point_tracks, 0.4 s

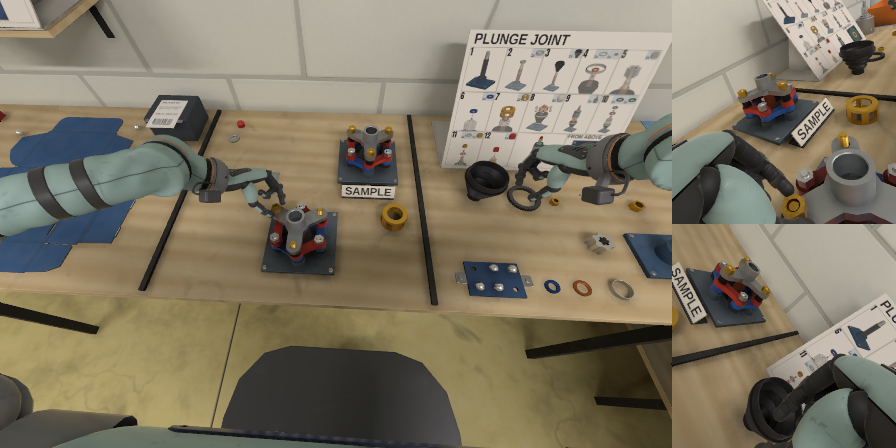R 341 -64 477, 0 52 86, -29 -82 49, 12, tips 12 22 105, 13 57 105, 6 36 62. L -122 -35 539, 41 67 62, -55 72 -43, 13, tips 13 -21 105, 13 -57 105, 5 -37 60. Base. Camera 541, -1 -52 -86
0: (578.0, 132.9, 0.374)
1: (531.8, 193.8, 0.469)
2: (520.3, 180.3, 0.485)
3: (0.012, 0.022, 0.105)
4: (0.013, 0.057, 0.105)
5: (0.006, 0.036, 0.062)
10: (236.7, 156.2, 0.466)
11: (269.1, 211.2, 0.532)
12: (279.6, 199.9, 0.546)
13: (0.013, -0.021, 0.105)
14: (0.013, -0.057, 0.105)
15: (0.005, -0.037, 0.060)
base: (0.000, 0.000, 0.000)

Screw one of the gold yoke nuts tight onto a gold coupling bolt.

0: (578.2, 132.9, 0.374)
1: (531.8, 193.8, 0.469)
2: (520.4, 180.3, 0.485)
4: (0.013, 0.057, 0.106)
5: (0.006, 0.036, 0.061)
10: (247.2, 158.1, 0.450)
11: (269.9, 211.4, 0.533)
12: (280.4, 200.1, 0.547)
15: (0.005, -0.036, 0.062)
